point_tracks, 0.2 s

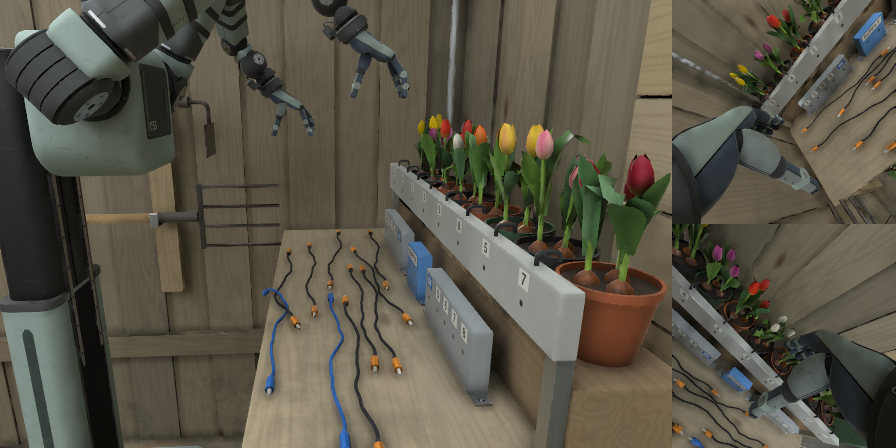R 85 -266 938, 1 97 26, 100 -2 5, 81, tips 13 -10 103, 18 89 104, 3 90 105, -11 90 102. L -118 -250 1259, 1 97 26, -100 2 -5, 81, tips 13 10 103, 18 -89 104, 3 -90 105, -11 -90 102. Base. Camera 1198, -1 -97 -26
0: (378.0, 28.4, 0.907)
1: (352.3, 92.1, 0.936)
2: (401.5, 91.7, 0.941)
3: (0.013, -0.010, 0.103)
4: (0.018, 0.089, 0.104)
5: (0.003, 0.090, 0.105)
6: (-0.011, 0.090, 0.102)
10: (290.2, 85.4, 1.228)
11: (273.0, 131.6, 1.256)
12: (310.1, 131.2, 1.261)
13: (0.013, 0.010, 0.103)
14: (0.018, -0.089, 0.104)
15: (0.003, -0.090, 0.105)
16: (-0.011, -0.090, 0.102)
base: (0.000, 0.000, 0.000)

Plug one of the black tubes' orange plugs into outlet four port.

0: (379.1, 29.8, 0.911)
1: (353.4, 93.2, 0.939)
2: (402.4, 93.0, 0.945)
10: (291.3, 86.3, 1.231)
11: (274.1, 132.3, 1.259)
12: (311.0, 132.0, 1.265)
